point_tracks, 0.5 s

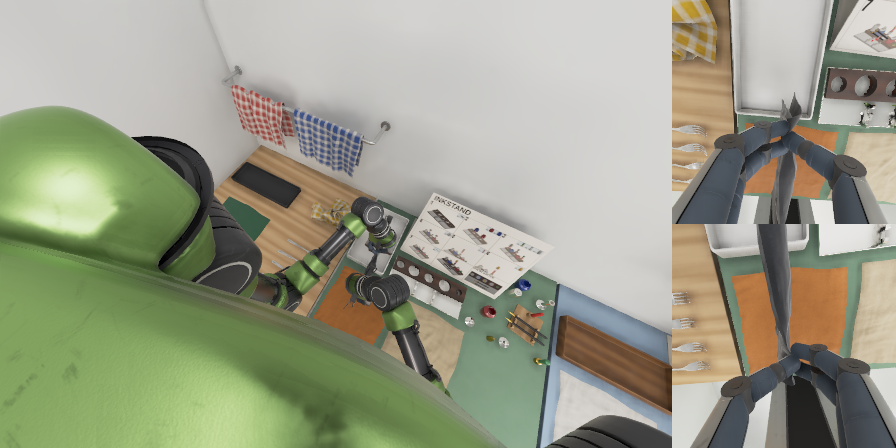R 69 239 762, 0 46 89, 87 44 -23, 0, tips 0 8 139, 12 16 145, -12 17 145. L 153 95 836, 0 46 89, 87 44 -23, 0, tips 0 7 141, 12 -3 144, -12 -1 143. Base. Head 30 63. Camera 959, 0 -46 -89
0: (358.6, 285.5, 0.656)
1: (352.6, 291.6, 0.764)
2: (357.8, 294.7, 0.760)
3: (0.000, 0.008, 0.139)
4: (0.012, 0.016, 0.145)
5: (-0.012, 0.017, 0.145)
10: (381.7, 235.5, 0.729)
11: (378.3, 249.8, 0.834)
12: (373.5, 247.3, 0.838)
13: (0.000, 0.007, 0.141)
14: (0.012, -0.003, 0.144)
15: (-0.012, -0.001, 0.143)
base: (0.000, 0.000, 0.000)
head: (0.524, 1.093)

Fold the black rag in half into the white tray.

0: (359.7, 286.4, 0.654)
1: (353.5, 292.3, 0.763)
2: (358.7, 295.4, 0.759)
3: (0.000, 0.024, 0.128)
4: (0.012, -0.002, 0.138)
5: (-0.012, -0.001, 0.138)
10: (382.8, 236.0, 0.728)
11: (379.1, 250.3, 0.833)
12: (374.3, 247.8, 0.837)
13: (0.000, -0.011, 0.131)
14: (0.012, 0.013, 0.135)
15: (-0.012, 0.012, 0.136)
base: (-0.001, 0.000, 0.000)
